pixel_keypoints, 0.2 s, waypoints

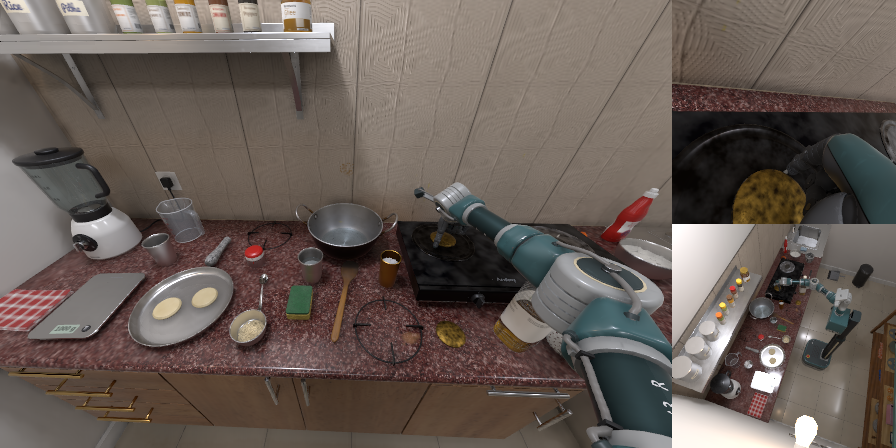R 367 46 765, -1 80 60, 74 -40 55, 60, tips 15 -4 124, 15 99 125, 6 44 65, -10 42 58, -22 41 52. Base. Head 5 35. Camera 1431, 0 -82 -58

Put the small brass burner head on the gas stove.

R617474500599527496612510503t500498500i500501500m500500506r500498506l500498503 B500500500 E499500
